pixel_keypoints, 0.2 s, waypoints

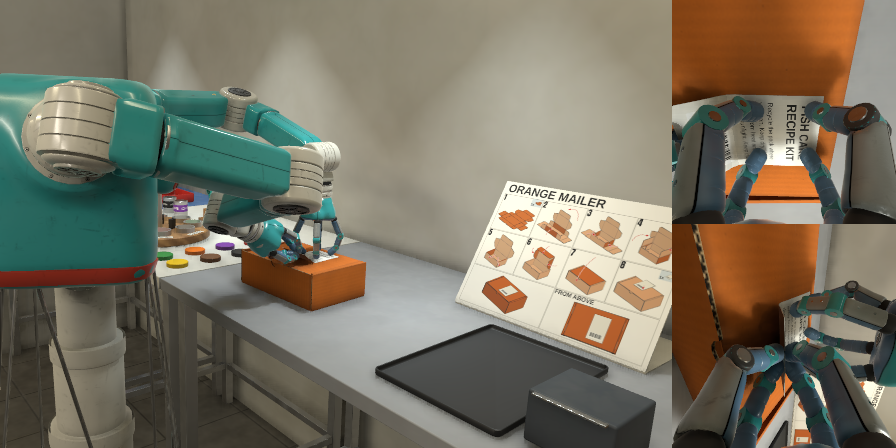R -93 61 1324, 60 38 71, 77 -51 -38, 3, tips 0 -8 123, 8 0 123, 0 8 123, -8 0 123. L -43 60 1381, -4 97 22, 2 -22 98, 50, tips 0 32 123, 31 0 123, 0 -31 122, -30 0 122. Base. Camera 448, 4 -98 -21

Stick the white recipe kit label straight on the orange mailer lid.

R420508500448547504465531496t500485498i514500498m500514499r487500498 L482467501480540492480547511t500488497i485500496m500515496r513500497 B500500500
